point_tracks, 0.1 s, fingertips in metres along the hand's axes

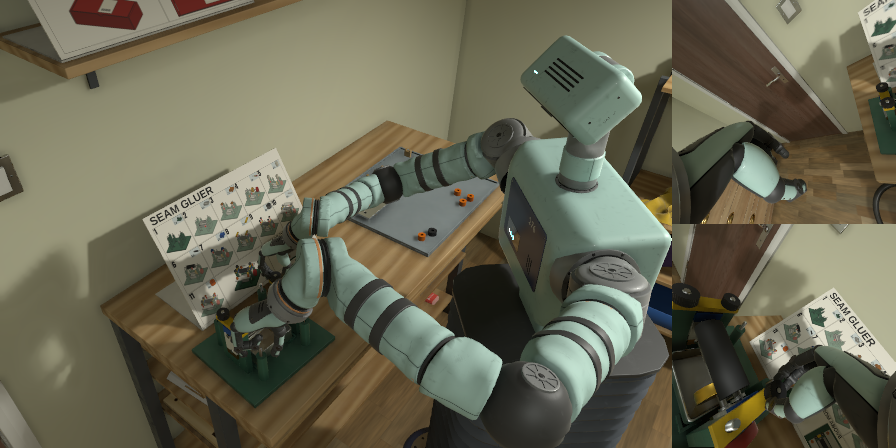R -137 115 1219, 0 80 60, -94 -20 26, 19, tips 13 23 104, 20 55 105, 5 54 105. L -116 191 811, 0 79 61, 100 -3 3, 21, tips 13 -16 104, 13 -62 105, 5 -37 62. Base. Camera 992, 0 -79 -61
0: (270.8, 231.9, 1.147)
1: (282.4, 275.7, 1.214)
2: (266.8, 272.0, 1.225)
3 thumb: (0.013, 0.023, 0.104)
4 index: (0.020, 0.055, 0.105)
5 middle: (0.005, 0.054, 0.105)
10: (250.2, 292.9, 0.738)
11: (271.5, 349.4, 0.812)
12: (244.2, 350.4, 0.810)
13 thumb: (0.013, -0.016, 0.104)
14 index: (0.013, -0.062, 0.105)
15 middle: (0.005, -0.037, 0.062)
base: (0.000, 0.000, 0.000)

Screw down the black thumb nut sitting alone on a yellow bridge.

0: (270.4, 232.6, 1.146)
1: (279.1, 275.9, 1.214)
2: (269.7, 272.4, 1.223)
3 thumb: (0.013, 0.025, 0.103)
5 middle: (0.006, 0.054, 0.104)
10: (249.9, 293.5, 0.737)
11: (271.2, 349.9, 0.811)
12: (243.9, 350.9, 0.810)
